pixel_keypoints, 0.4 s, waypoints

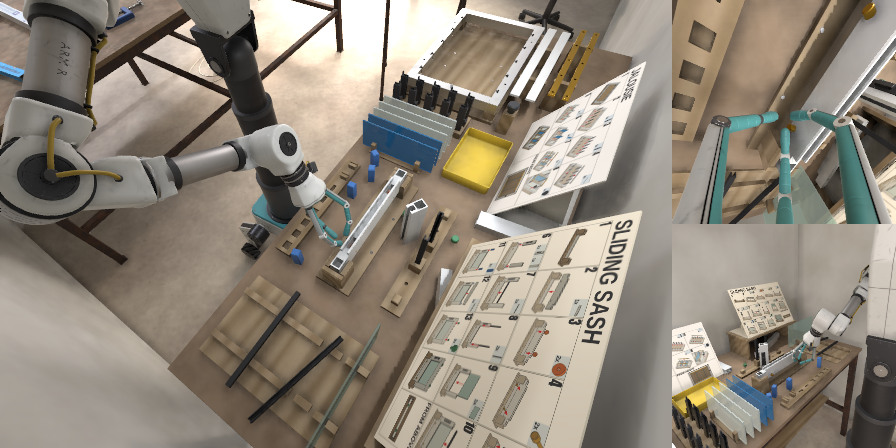R 8 32 828, 45 65 62, 71 17 -69, 22, tips 0 -17 200, 15 8 199, -14 11 200. Base. Camera 1590, -7 -50 -86

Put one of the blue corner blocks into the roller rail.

R475469489493516487502520493t500500500i500500500m500499500 B500500500
